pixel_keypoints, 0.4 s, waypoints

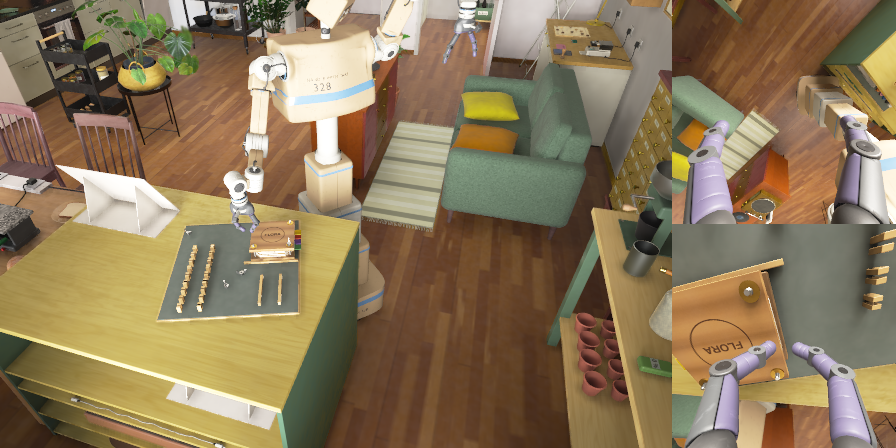R -345 19 1785, 4 70 71, -98 -11 16, 18, tips 0 -17 146, 0 17 146. L 487 -657 1797, 1 78 63, -89 30 -35, 126, tips 0 75 146, 0 -74 147. Base. Camera 1241, -1 -78 -63

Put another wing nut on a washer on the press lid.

R379471521388501527381502520t500500500i500500500 L627201500607254500637244500 B500500500
